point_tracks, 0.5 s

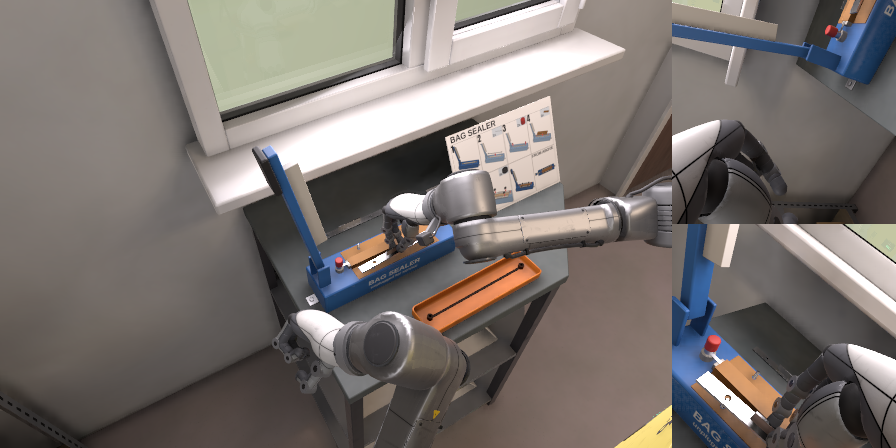R 127 40 888, 1 67 74, -65 -56 52, 0, tips 17 43 134, 25 57 135, 4 55 135, -11 46 60. L -64 219 665, -49 73 47, 46 68 -57, 9, tips 17 -33 122, 19 -69 123, 6 -47 80, -11 -44 71. Base. Camera 1506, -5 -68 -73
0: (403.8, 201.0, 0.799)
1: (401.0, 245.7, 0.883)
2: (393.9, 239.9, 0.894)
3: (0.017, 0.043, 0.134)
4: (0.025, 0.057, 0.135)
5: (0.004, 0.055, 0.135)
6: (-0.011, 0.046, 0.060)
10: (331.7, 317.7, 0.609)
11: (296.9, 375.4, 0.657)
12: (289.4, 359.0, 0.674)
13: (0.017, -0.033, 0.122)
14: (0.019, -0.069, 0.123)
15: (0.006, -0.047, 0.080)
16: (-0.011, -0.044, 0.071)
base: (0.000, 0.000, 0.000)

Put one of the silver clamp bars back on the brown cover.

0: (404.3, 205.0, 0.800)
1: (400.3, 247.7, 0.887)
2: (393.9, 241.4, 0.897)
3: (0.019, 0.071, 0.121)
4: (0.022, 0.045, 0.129)
5: (0.006, 0.042, 0.127)
10: (331.7, 318.0, 0.608)
11: (296.9, 375.5, 0.657)
12: (289.4, 359.2, 0.673)
14: (0.018, -0.068, 0.123)
16: (-0.011, -0.044, 0.070)
